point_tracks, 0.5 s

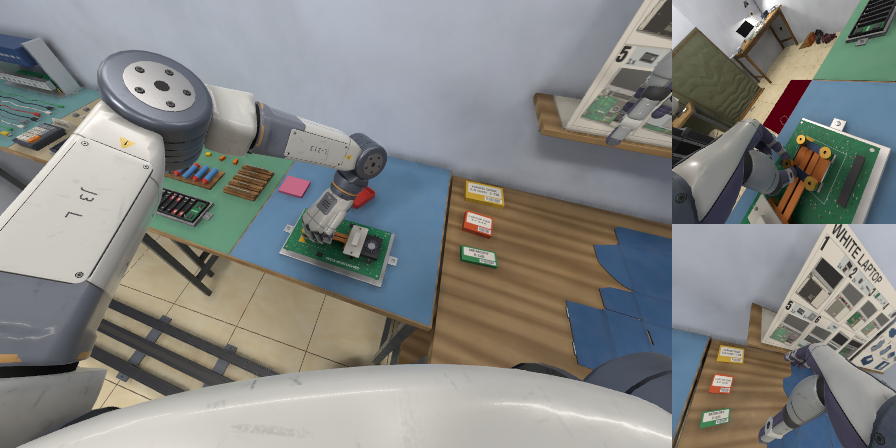R 416 -148 349, 0 59 81, 73 -55 40, 96, tips 15 -12 123, 21 106 124, 4 106 125, -13 107 122, -28 104 102. L -37 28 600, 0 59 81, 77 -51 38, 3, tips 15 -33 124, 16 -58 125, 6 -44 67, -10 -40 58, -21 -40 53. Base. Head -5 54. Camera 561, 0 -59 -81
0: (740.0, 9.9, 0.252)
1: (616.5, 135.4, 0.325)
2: (636.6, 104.2, 0.372)
3: (0.015, -0.012, 0.123)
4: (0.021, 0.106, 0.124)
5: (0.004, 0.106, 0.125)
6: (-0.013, 0.107, 0.122)
7: (-0.028, 0.104, 0.102)
10: (316.9, 202.0, 0.503)
11: (323.5, 231.8, 0.605)
12: (316.0, 236.8, 0.596)
13: (0.015, -0.033, 0.124)
14: (0.016, -0.058, 0.125)
15: (0.006, -0.044, 0.067)
16: (-0.010, -0.040, 0.058)
17: (-0.021, -0.040, 0.053)
base: (0.000, 0.000, 0.000)
head: (-0.089, 0.941)

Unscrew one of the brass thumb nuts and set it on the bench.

0: (739.9, 9.7, 0.252)
1: (616.3, 135.3, 0.325)
2: (636.5, 104.1, 0.372)
10: (317.3, 202.1, 0.503)
11: (322.1, 231.3, 0.606)
12: (318.1, 237.3, 0.595)
13: (0.015, -0.044, 0.121)
14: (0.018, -0.048, 0.121)
15: (0.007, -0.045, 0.062)
16: (-0.011, -0.042, 0.056)
17: (-0.021, -0.041, 0.051)
